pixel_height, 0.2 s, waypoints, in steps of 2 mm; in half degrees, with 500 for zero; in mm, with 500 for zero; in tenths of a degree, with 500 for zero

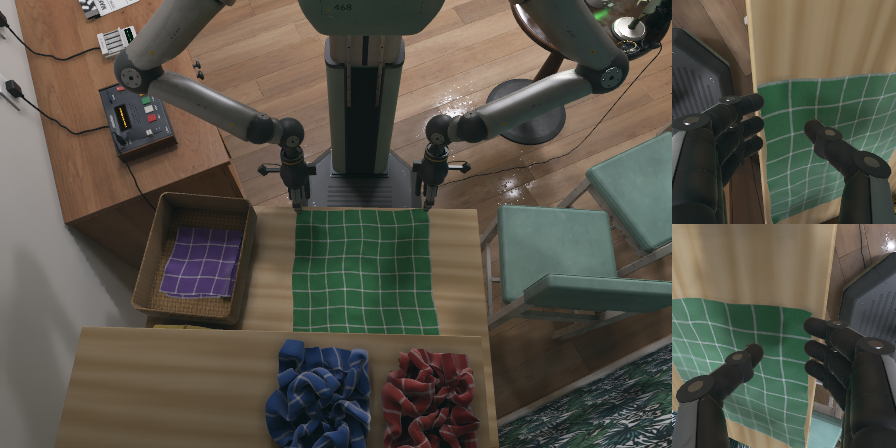R -134 1182 549, 3 94 -35, -3 35 94, 38, tips 0 -29 145, 23 27 147, 0 27 147, -23 27 147. L 223 1181 553, -3 94 -34, -8 -34 -94, 38, tips 0 29 145, 23 -27 147, 0 -27 147, -23 -27 147. Base. Camera 2008, -2 93 38, 100 3 0

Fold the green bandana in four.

R298206417507503501501t500500500i500500500m500500500r500499500 L426204417507498499501t500501500i500501500m500500500r500500500 B500500500
